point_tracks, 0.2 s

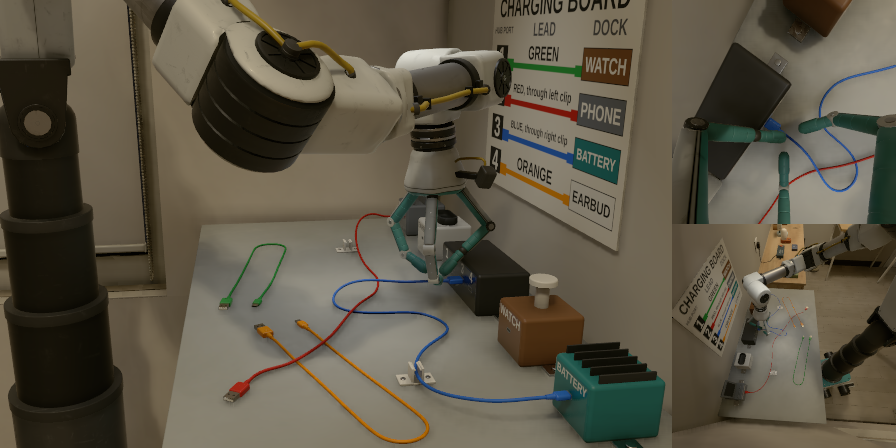R 150 91 952, 10 95 29, -97 16 -20, 27, tips 0 -3 168, 24 14 169, -24 14 169. Base. Camera 362, 0 -96 -27
0: (436.2, 206.0, 0.917)
1: (456.3, 284.6, 0.957)
2: (425.4, 290.5, 0.947)
3: (0.000, -0.003, 0.168)
4: (0.024, 0.014, 0.169)
5: (-0.024, 0.014, 0.169)
base: (0.000, 0.000, 0.000)

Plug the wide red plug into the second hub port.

0: (408.3, 185.6, 0.892)
1: (430.6, 268.4, 0.926)
2: (399.8, 272.7, 0.923)
3: (0.000, -0.015, 0.168)
4: (0.015, 0.009, 0.167)
5: (-0.015, 0.009, 0.167)
